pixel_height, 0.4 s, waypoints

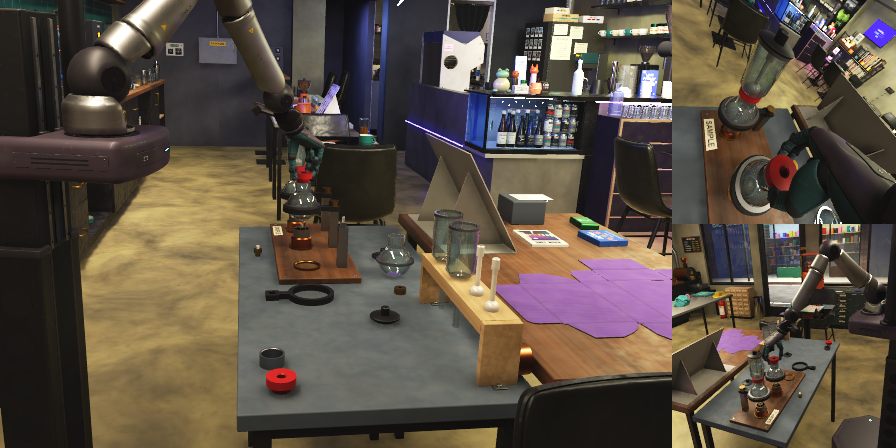R -80 323 1721, -1 100 1, 63 0 78, 43, tips 15 18 124, 24 75 125, 6 77 125, -10 42 59, -21 41 54. Base. Camera 544, 1 26 97, 100 -3 0

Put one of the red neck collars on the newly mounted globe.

R301177210500500500486t501503500i500499500m500498500r500500500l500500500 B500500500
